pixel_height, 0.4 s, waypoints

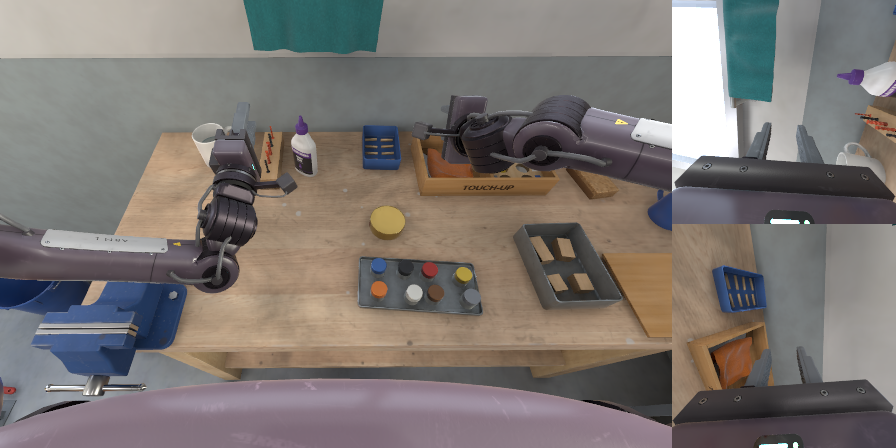R 225 400 521, 0 48 88, 0 -88 48, 36. L -163 353 468, 0 -16 99, 0 99 16, 36. Base. Head 0 56. Camera 609, 0 83 56, 100 0 0

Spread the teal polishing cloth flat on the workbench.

R412107245556500501500 L252102267524500500500 B500500500
